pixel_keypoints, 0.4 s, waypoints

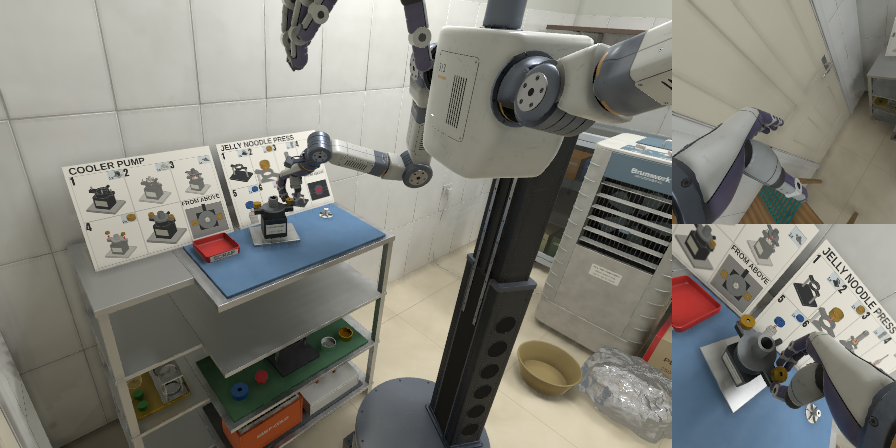R -148 -80 1278, -6 88 47, -75 -35 56, 25, tips 17 26 124, 23 66 125, 6 67 125, -9 41 57, -22 41 52. L 23 -150 349, -6 88 46, 97 -5 22, 96, tips 15 12 123, 21 -106 124, 4 -106 125, -13 -107 122, -28 -104 102. Camera 676, 6 -88 -47

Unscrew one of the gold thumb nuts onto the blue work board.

R453409498452466496453459501t500501500i500500500m500500500r500500500l501499500 L539080497584252498459243498
